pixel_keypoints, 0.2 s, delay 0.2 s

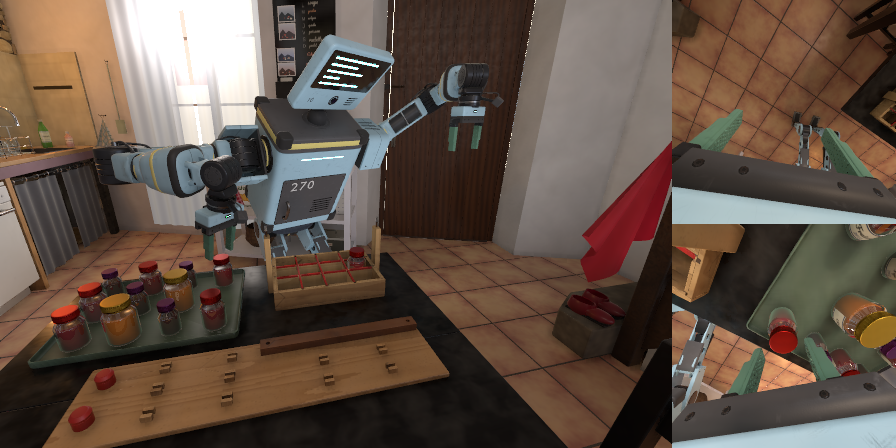R -300 67 779, -19 88 43, -46 30 -83, 56. L 420 -256 993, 1 94 33, -84 19 -51, 110. Base. Camera 1172, -1 -94 -33

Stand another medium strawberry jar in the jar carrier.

R386481501395535501373552501 L631324500
